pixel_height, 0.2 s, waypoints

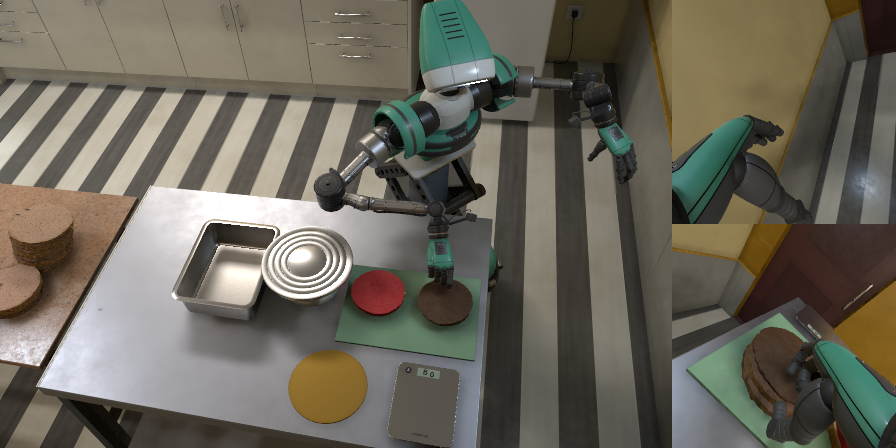R 187 1526 1086, 0 98 -20, 2 -20 -98, 21, tips 17 22 107, 17 72 107, 6 44 74, -10 40 66, -21 39 60. L 673 1319 1309, 0 100 0, -55 0 84, 96, tips 15 12 123, 21 -106 124, 4 -106 125, -13 -107 122, -28 -104 102. Base. Camera 1566, -7 75 66, 100 9 0

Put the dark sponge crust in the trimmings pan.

R443285030500500500501t500500500i500500500m499500500r500500500l501500500 L606168248 B500500500
